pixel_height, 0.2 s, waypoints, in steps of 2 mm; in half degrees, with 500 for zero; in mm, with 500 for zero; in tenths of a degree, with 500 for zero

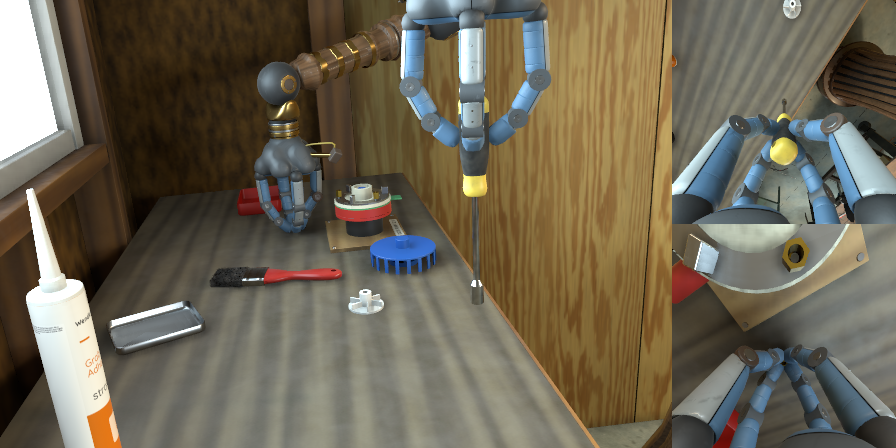R -122 417 1254, 0 100 -1, -94 0 -34, 6, tips 0 -12 179, 12 0 179, 0 14 179, -14 -1 179. L 130 133 653, 0 100 0, 21 0 98, 26, tips 0 23 177, 22 0 178, 1 -23 178, -21 0 177. Base. Camera 1383, -3 32 95, 100 9 0

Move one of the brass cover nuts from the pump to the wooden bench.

R293222482500500501499t500499500i501500500m500501500r499500500 L474128625500500499486t500486492i481498490m502523486r517500490 B500500500
